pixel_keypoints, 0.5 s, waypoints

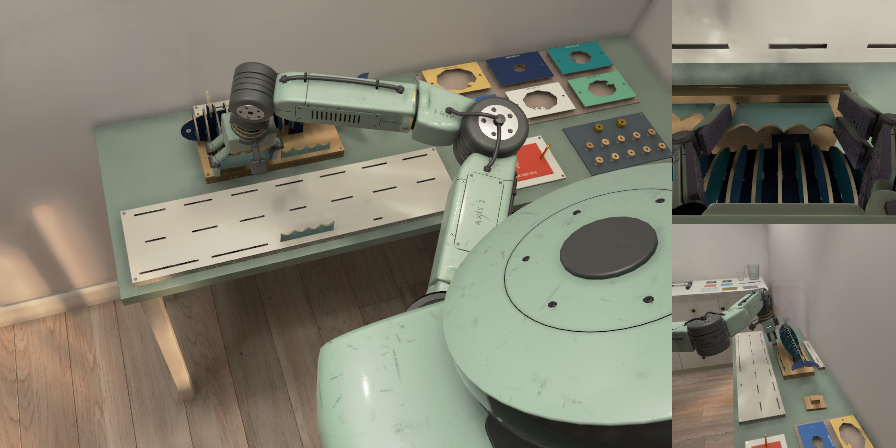R -172 -123 1157, -20 31 93, -94 20 -27, 99. Base. Camera 971, 9 -52 -85

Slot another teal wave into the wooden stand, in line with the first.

R410364507437398504380414509 B500500500
